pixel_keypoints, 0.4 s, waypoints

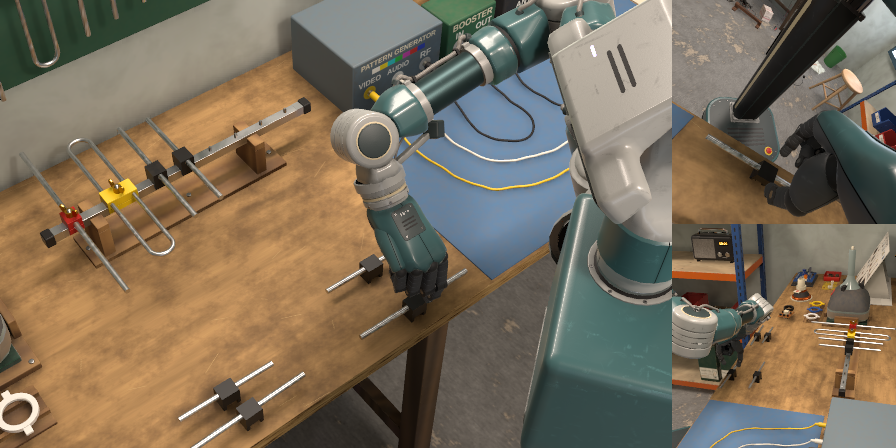R 108 78 1286, -1 65 76, 60 61 -52, 21, tips 16 22 125, 15 72 125, 6 44 74, -10 40 66, -21 39 60. Base. Camera 1086, 0 -65 -76

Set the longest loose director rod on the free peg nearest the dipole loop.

R583529521566596520588629519t500501500i500500501m500500500r500500499l500500500
